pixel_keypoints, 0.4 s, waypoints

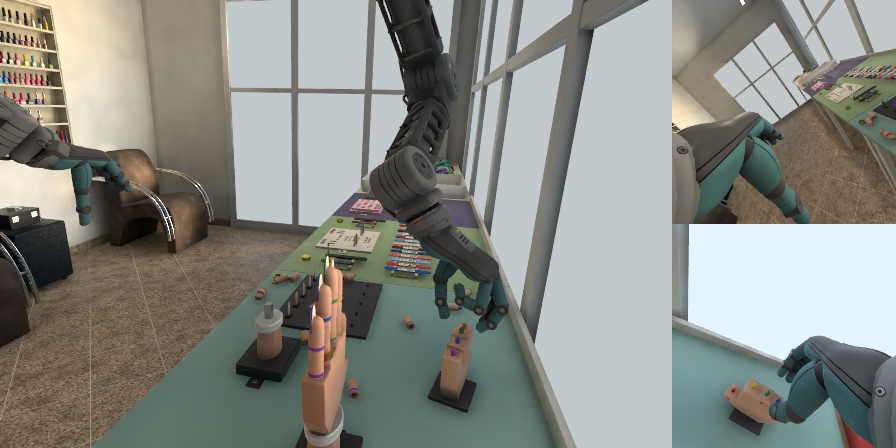R 189 135 581, -2 96 28, 87 16 -46, 39, tips 15 19 124, 24 74 126, 6 73 125, -10 40 66. L -437 -43 746, 3 81 58, -18 58 -80, 96, tips 15 12 123, 21 -106 124, 4 -106 125, -13 -107 122. Camera 425, 2 -96 -28

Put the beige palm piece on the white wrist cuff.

R632552524604656519641671523t500500500i500500500r500500500 L245377500249491500289442500
